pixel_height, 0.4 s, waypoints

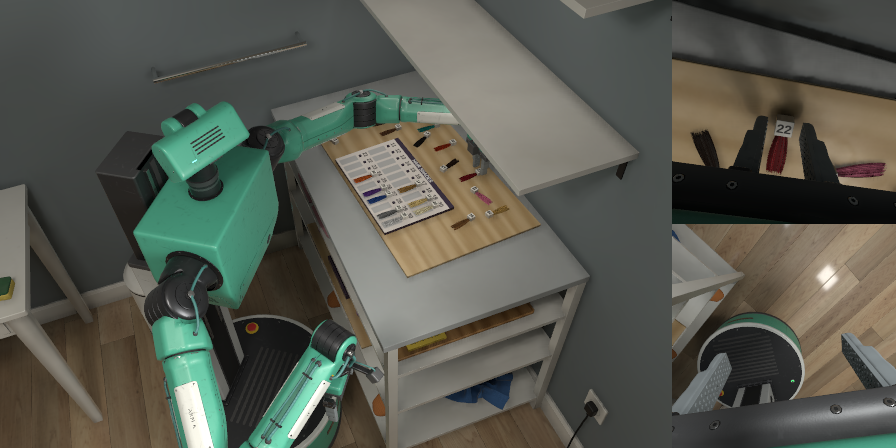R -80 1285 670, 1 100 -1, -29 -1 -96, 110. L 361 1353 1465, 1 100 0, 40 -1 -92, 32. Base. Camera 1389, -5 73 68, 100 7 0

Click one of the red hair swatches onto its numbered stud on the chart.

R340391104 L478169023500500500468 B500500500
